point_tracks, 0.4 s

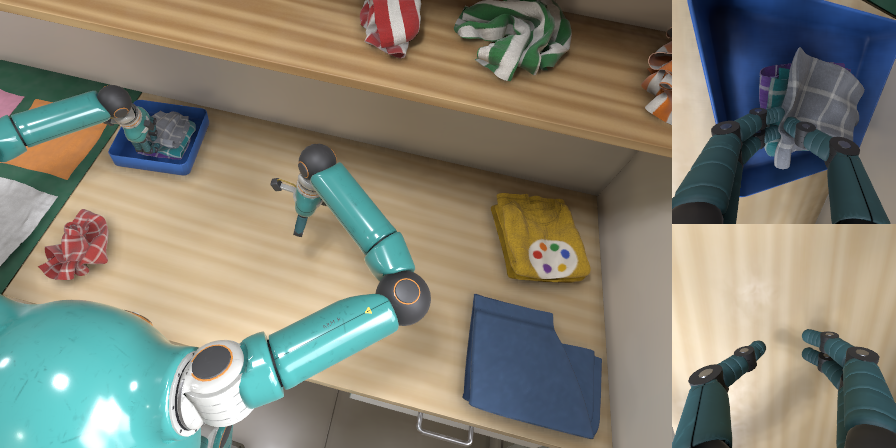R -80 -8 1095, -19 46 86, 19 -85 50, 40, tips 0 -29 146, 12 28 147, -12 28 147. L -506 -229 1299, -1 21 98, 15 -96 21, 0, tips 0 8 143, 12 -7 144, -12 -9 144. Base. Camera 1842, 6 -53 -84
0: (308.0, 192.9, 0.991)
1: (297.7, 230.6, 1.080)
2: (303.6, 209.0, 1.110)
3: (0.000, -0.029, 0.146)
4: (0.012, 0.028, 0.147)
5: (-0.012, 0.028, 0.147)
10: (134.2, 121.8, 1.181)
11: (152.9, 136.9, 1.301)
12: (151.2, 143.6, 1.296)
13: (0.000, 0.008, 0.143)
14: (0.012, -0.007, 0.144)
15: (-0.012, -0.009, 0.144)
base: (0.000, 0.000, 0.000)

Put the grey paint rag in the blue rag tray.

0: (308.0, 192.9, 0.991)
1: (297.7, 230.5, 1.080)
2: (303.6, 209.0, 1.109)
10: (133.5, 123.9, 1.180)
11: (152.3, 138.8, 1.299)
12: (150.5, 145.5, 1.295)
13: (0.000, -0.014, 0.130)
14: (0.012, 0.010, 0.135)
15: (-0.012, 0.009, 0.136)
